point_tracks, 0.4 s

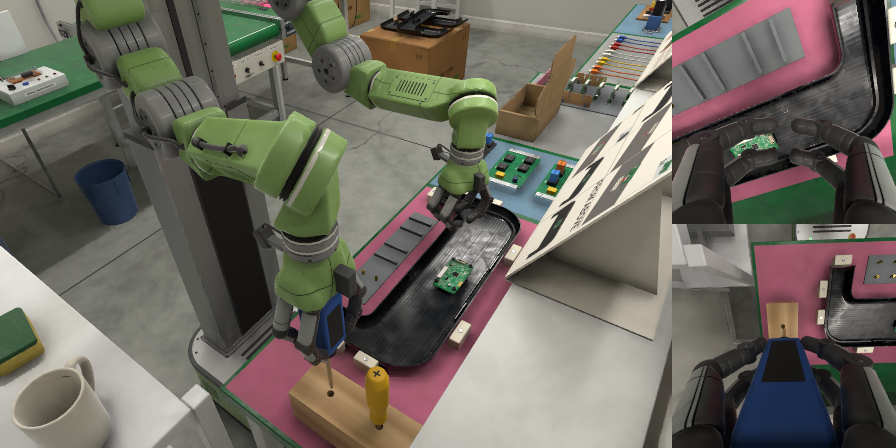R -16 137 594, 7 77 64, 61 -54 58, 35, tips 19 -25 146, 18 26 146, -18 26 146, -18 -25 146. L 248 -7 953, 7 77 63, 88 -35 33, 12, tips 18 14 131, 18 -14 131, -18 -14 130, -18 14 130. Base. Camera 1477, -7 -77 -64
0: (313.4, 263.4, 0.517)
1: (308.6, 345.5, 0.578)
2: (335.8, 316.3, 0.610)
3: (0.019, -0.025, 0.146)
4: (0.018, 0.026, 0.146)
5: (-0.018, 0.026, 0.146)
6: (-0.018, -0.025, 0.146)
10: (463.1, 170.2, 0.877)
11: (462.9, 217.1, 0.958)
12: (450.6, 222.4, 0.947)
13: (0.018, 0.014, 0.131)
14: (0.018, -0.014, 0.131)
15: (-0.018, -0.014, 0.130)
16: (-0.018, 0.014, 0.130)
base: (0.000, 0.000, 0.000)

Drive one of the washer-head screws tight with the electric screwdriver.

0: (347.5, 233.3, 0.542)
1: (342.7, 311.3, 0.607)
2: (360.7, 291.9, 0.630)
3: (0.018, 0.000, 0.136)
4: (0.018, -0.011, 0.130)
5: (-0.018, -0.010, 0.130)
6: (-0.018, 0.010, 0.130)
10: (479.1, 147.2, 0.907)
11: (479.6, 197.2, 0.981)
12: (463.9, 196.6, 0.986)
14: (0.018, -0.013, 0.131)
